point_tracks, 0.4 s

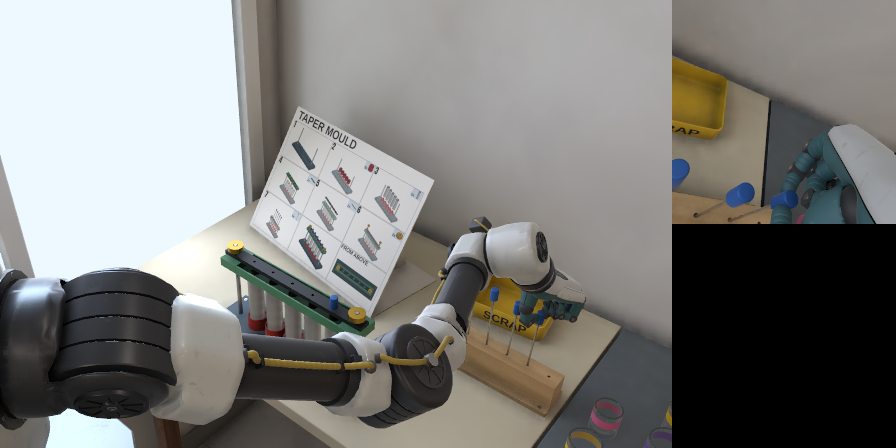R 336 162 1164, -2 83 56, 86 -27 42, 2, tips 18 34 106, 18 59 108, 7 43 69, -10 41 61, -21 40 55. Base. Camera 1729, 1 -83 -56
0: (553.6, 263.5, 1.097)
1: (534.7, 323.7, 1.160)
2: (544.6, 319.3, 1.169)
3: (0.018, 0.034, 0.106)
4: (0.018, 0.059, 0.108)
5: (0.007, 0.043, 0.069)
6: (-0.010, 0.041, 0.061)
7: (-0.021, 0.040, 0.055)
base: (0.000, 0.000, 0.000)

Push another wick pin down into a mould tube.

0: (556.9, 250.1, 1.083)
1: (538.1, 311.6, 1.146)
2: (547.2, 307.6, 1.155)
3: (0.018, 0.038, 0.103)
4: (0.019, 0.054, 0.105)
5: (0.007, 0.043, 0.065)
6: (-0.010, 0.041, 0.058)
7: (-0.021, 0.040, 0.052)
